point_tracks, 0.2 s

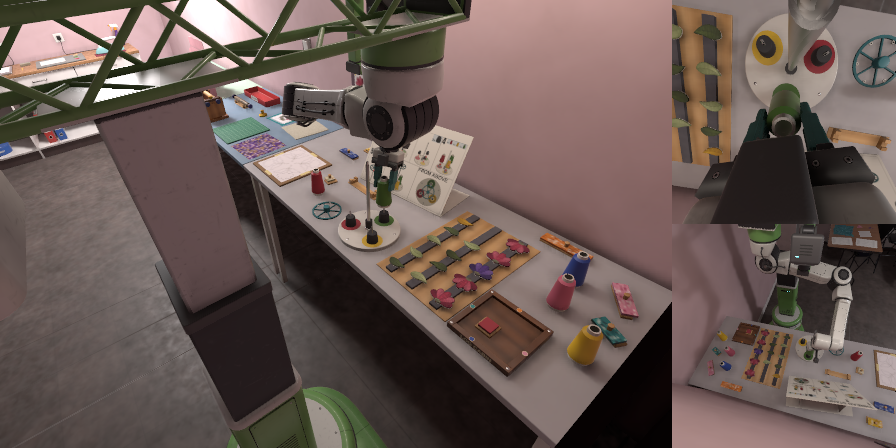R 164 -132 1270, -8 90 44, -81 -31 50, 46. Base. Camera 851, -8 -79 -61
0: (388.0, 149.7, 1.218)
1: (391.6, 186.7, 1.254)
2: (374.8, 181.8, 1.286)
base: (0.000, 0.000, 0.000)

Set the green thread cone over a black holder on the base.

0: (388.0, 150.7, 1.220)
1: (390.9, 187.4, 1.258)
2: (375.6, 182.9, 1.287)
